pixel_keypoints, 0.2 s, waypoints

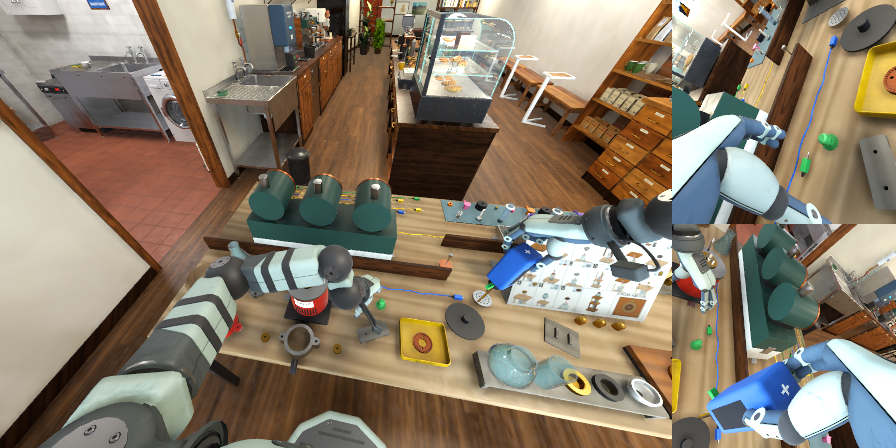R 367 62 451, 1 70 71, -58 -58 58, 35, tips 20 12 104, 19 61 105, 5 58 104, -8 32 49. L 87 214 634, -3 70 71, -63 54 -56, 81, tips 13 10 103, 20 -89 104, 5 -89 105, -8 -34 55. Base. Head 10 45. Camera 1564, 0 -71 -71

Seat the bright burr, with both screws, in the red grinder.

R725476496694555507673535488t499531491i499483495m500487495r500500500 L517561485502618483523579487t500500500i500500500m500500500r500500500 B500500500
